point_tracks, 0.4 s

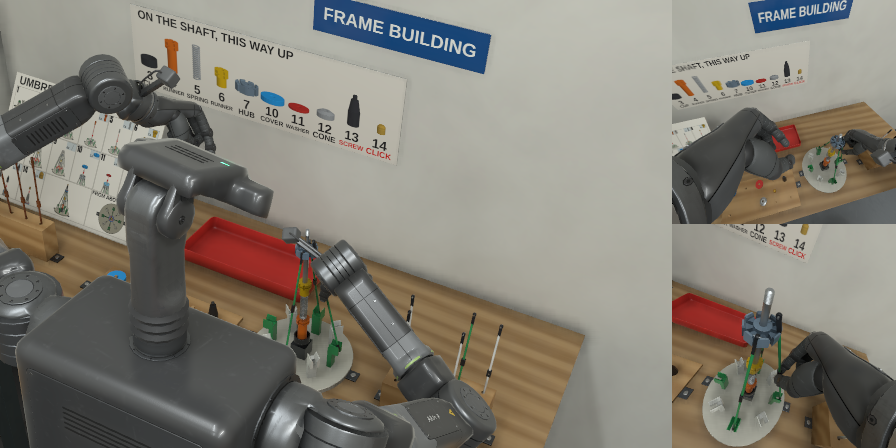R -16 128 1612, -32 62 72, 51 -52 68, 0, tips 15 39 124, 16 55 126, 7 45 64, -10 42 57, -22 41 52. L -222 -113 1489, 42 83 38, -36 54 -76, 5, tips 15 -32 124, 16 -61 126, 6 -43 74, -10 -40 66, -21 -39 59. Base. Camera 1247, 6 -80 -59
0: (347.8, 253.5, 1.526)
1: (323.7, 295.6, 1.605)
2: (329.3, 289.3, 1.619)
3: (0.015, 0.039, 0.124)
4: (0.016, 0.055, 0.126)
5: (0.007, 0.045, 0.064)
6: (-0.010, 0.042, 0.057)
7: (-0.022, 0.041, 0.052)
10: (170.2, 94.7, 1.443)
11: (201.0, 160.3, 1.479)
12: (208.0, 153.3, 1.498)
13: (0.015, -0.032, 0.124)
14: (0.016, -0.061, 0.126)
15: (0.006, -0.043, 0.074)
16: (-0.010, -0.040, 0.066)
17: (-0.021, -0.039, 0.059)
base: (0.000, 0.000, 0.000)

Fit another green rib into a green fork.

0: (348.4, 258.6, 1.531)
1: (324.3, 300.3, 1.610)
2: (330.0, 293.8, 1.624)
3: (0.017, 0.048, 0.121)
4: (0.017, 0.046, 0.123)
7: (-0.021, 0.040, 0.052)
10: (170.1, 94.7, 1.443)
11: (200.9, 160.4, 1.479)
12: (208.0, 153.3, 1.499)
14: (0.016, -0.062, 0.126)
17: (-0.021, -0.040, 0.059)
